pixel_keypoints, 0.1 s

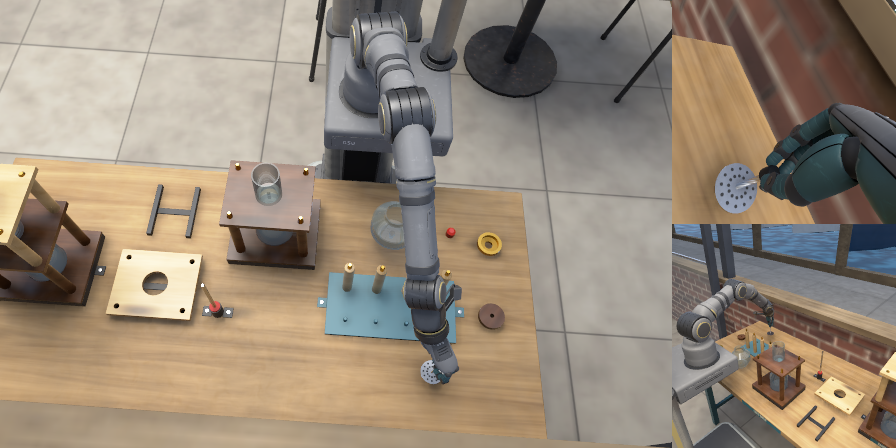R 209 289 1088, -2 45 89, 41 82 -40, 6, tips 13 28 105, 18 47 105, 3 47 105. Base. Camera 1206, 3 -44 -90

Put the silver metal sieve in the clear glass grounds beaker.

R595666464582681467585696469t501507498i499495498m500497499 B500500500
